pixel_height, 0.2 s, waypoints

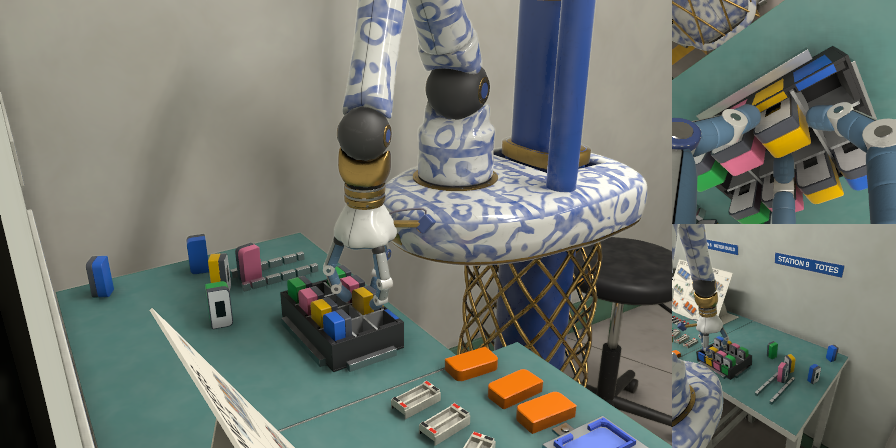R 25 483 884, -2 100 1, -54 0 -84, 42, tips 0 -29 147, 24 14 146, -26 15 146. Base. Camera 553, -2 38 92, 100 4 0

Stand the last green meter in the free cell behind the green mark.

R365286081500501499501t500500500i501500501m499500500 B500500500
